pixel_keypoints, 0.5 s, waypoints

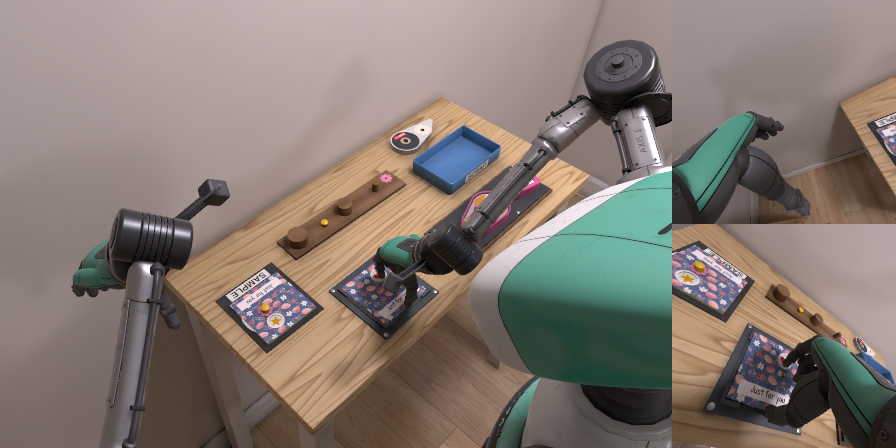R 105 111 1061, 2 67 74, -57 -60 56, 40, tips 15 9 124, 15 84 125, 6 44 75, -10 40 66, -22 40 59. L -251 96 760, 1 68 73, 81 42 -40, 96, tips 15 12 123, 21 -106 124, 4 -106 125, -13 -107 122, -28 -104 102. Base. Camera 1682, -1 -68 -73

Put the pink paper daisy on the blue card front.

R562515488568598490549567488t500501500i500500500m500500500r500500500l500500500 L278516500 B500500500
